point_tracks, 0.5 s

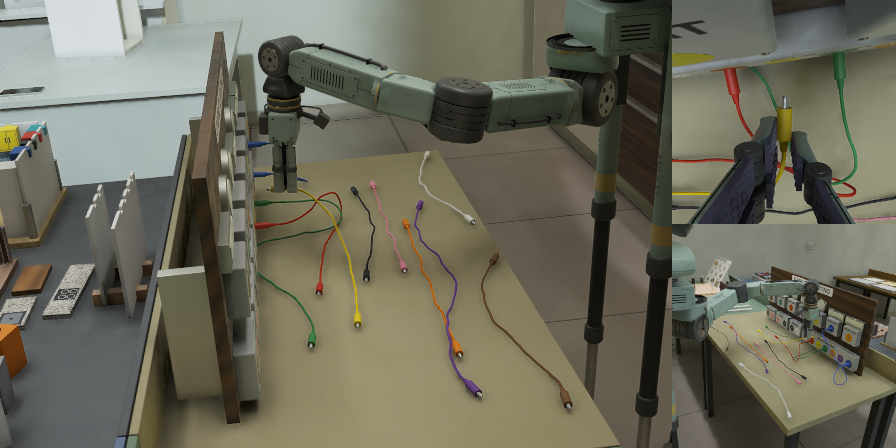R -97 -82 1691, 0 92 40, 5 -40 92, 11. Base. Camera 723, -7 -91 -41
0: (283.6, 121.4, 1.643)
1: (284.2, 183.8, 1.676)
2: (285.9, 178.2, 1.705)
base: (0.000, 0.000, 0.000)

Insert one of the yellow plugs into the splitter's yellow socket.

0: (277.9, 146.3, 1.669)
1: (279.6, 206.1, 1.708)
2: (279.1, 202.3, 1.727)
